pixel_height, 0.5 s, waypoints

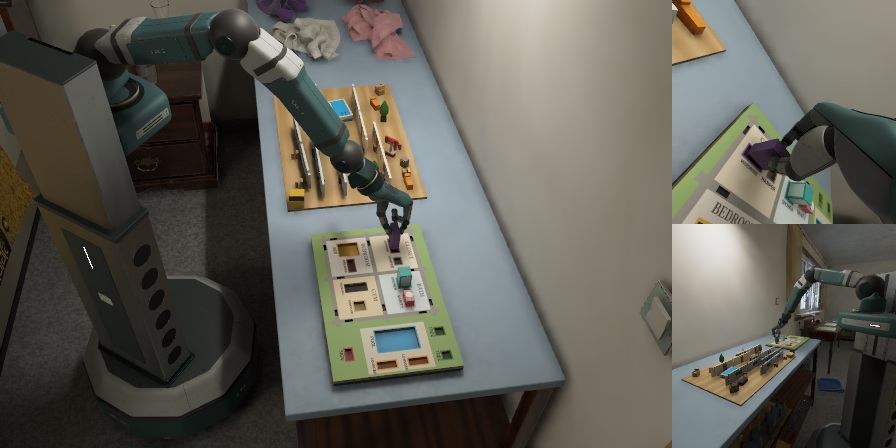R 148 1135 1069, 4 96 -29, 100 -1 8, 5, tips 15 33 124, 15 62 126, 7 45 64. Base. Camera 1214, 0 72 69, 100 0 0

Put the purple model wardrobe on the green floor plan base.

R393231069496495497495t501508498i501492497m500500500 B500500500
